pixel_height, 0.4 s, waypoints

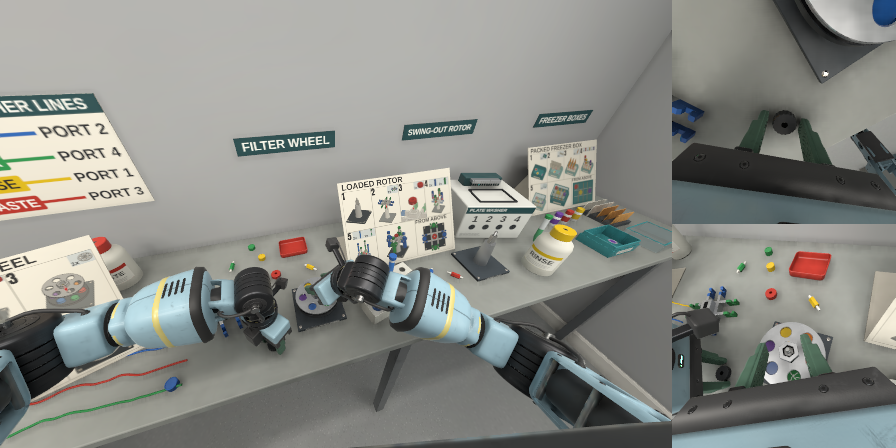R -49 485 375, -52 70 49, 69 1 72, 46. L -157 577 264, 2 100 -1, 84 -2 -54, 42. Base. Camera 592, 0 61 79, 100 0 0

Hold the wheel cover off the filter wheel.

R316285087500499500500 L270337038500500500500 B500500500
